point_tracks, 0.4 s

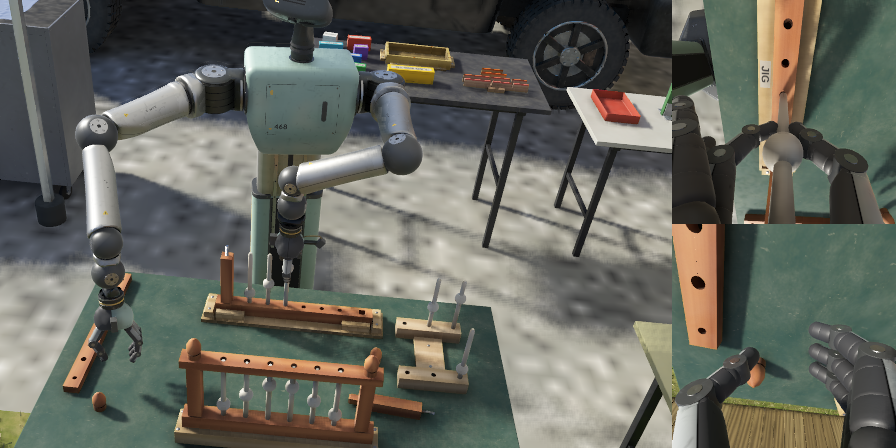R -547 325 1782, -3 90 43, 95 -11 29, 49, tips 0 -34 145, 23 33 147, 0 33 147, -23 33 147. L -135 140 1969, -9 81 57, -5 57 -82, 7, tips 0 12 144, 23 -89 140, 0 -12 146, -23 -79 145. Base. Camera 2199, 9 -81 -57
0: (112.2, 311.9, 1.729)
1: (102.8, 354.4, 1.772)
2: (131.4, 350.1, 1.792)
3: (0.000, -0.034, 0.145)
4: (0.023, 0.033, 0.147)
5: (0.000, 0.033, 0.147)
6: (-0.023, 0.033, 0.147)
10: (288.8, 238.9, 1.900)
11: (286.0, 276.6, 1.958)
12: (287.0, 270.5, 1.980)
13: (0.000, 0.012, 0.144)
14: (0.023, -0.089, 0.140)
15: (0.000, -0.012, 0.146)
16: (-0.023, -0.079, 0.145)
base: (0.000, 0.000, 0.000)

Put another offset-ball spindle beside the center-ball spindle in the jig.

0: (112.1, 311.9, 1.730)
1: (102.8, 354.5, 1.772)
2: (131.4, 350.1, 1.792)
3: (0.000, -0.035, 0.145)
10: (288.8, 241.1, 1.904)
11: (286.1, 277.8, 1.965)
12: (286.9, 273.3, 1.981)
13: (0.000, 0.000, 0.138)
15: (0.000, 0.007, 0.136)
